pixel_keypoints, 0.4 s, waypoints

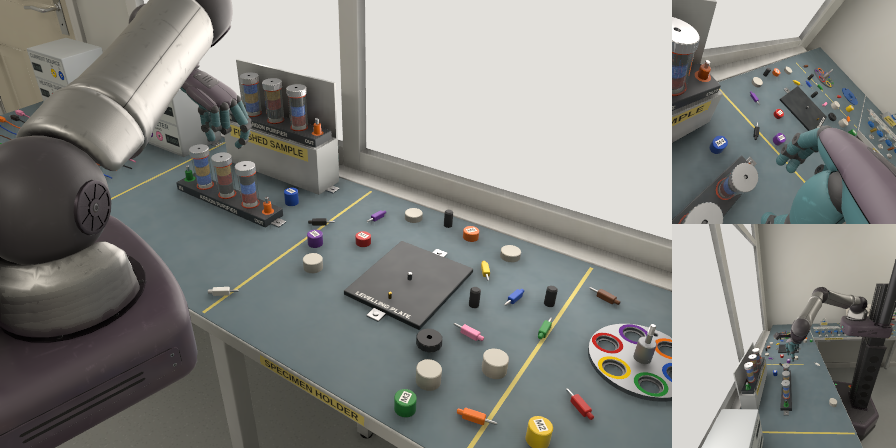R -213 -168 1151, 4 83 55, 92 19 -35, 52, tips 14 13 124, 24 80 126, 7 80 125, -10 40 66, -22 39 60. Base. Camera 665, -4 -84 -55

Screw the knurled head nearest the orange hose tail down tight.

R360278480353370472387369490t500500500i500500500m500500500r500500500l500500500 B500500500
